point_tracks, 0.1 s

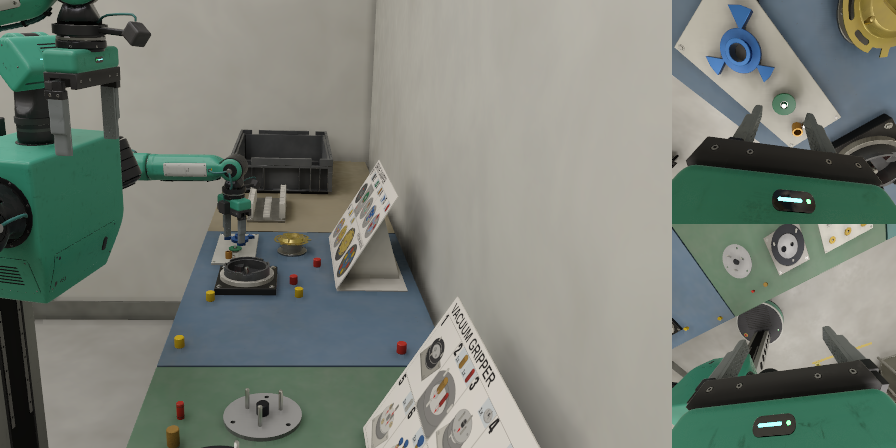R -340 -118 951, -3 95 31, -21 30 -93, 110. L -303 36 2062, -4 95 30, 67 25 -70, 62. Base. Camera 743, 3 -95 -31
0: (80.8, 47.2, 0.914)
1: (111.8, 128.9, 1.012)
2: (60.6, 146.2, 0.891)
10: (233.0, 196.1, 2.026)
11: (241.3, 238.6, 2.033)
12: (225.6, 231.4, 2.091)
base: (0.000, 0.000, 0.000)

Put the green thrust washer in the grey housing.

0: (80.7, 47.2, 0.914)
1: (111.9, 128.8, 1.012)
2: (60.6, 146.2, 0.891)
10: (233.7, 199.4, 2.031)
11: (241.9, 241.7, 2.038)
12: (226.2, 234.4, 2.096)
